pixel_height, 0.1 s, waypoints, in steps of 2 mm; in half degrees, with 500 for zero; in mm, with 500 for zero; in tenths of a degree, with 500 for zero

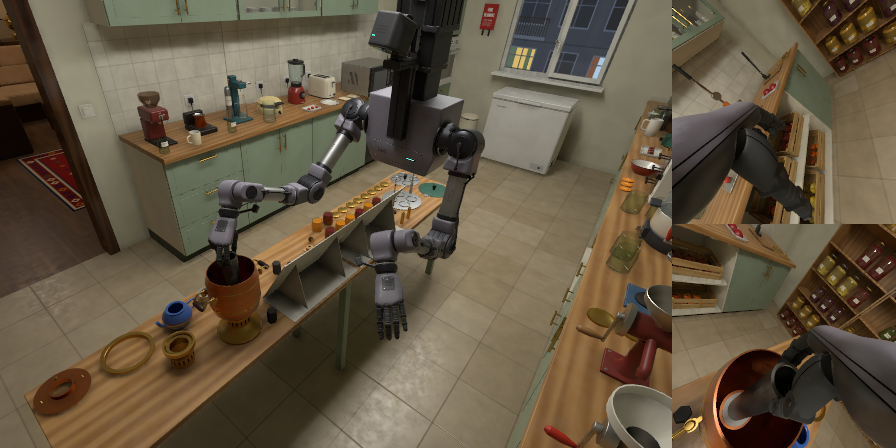R -323 775 940, 1 100 0, -20 0 -98, 46, tips 12 16 124, 23 75 125, 5 79 125, -12 43 55, -28 40 51. L 169 797 703, 17 97 -19, 12 17 98, 96, tips 15 12 123, 26 -105 124, 5 -106 125, -16 -106 122, -40 -102 103. Base. Camera 1117, 2 55 83, 100 -4 0

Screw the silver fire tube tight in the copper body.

R229257171500521501485t505540487i498479494m500479493r500500500l500500500 L384320160500501501500 B501500500
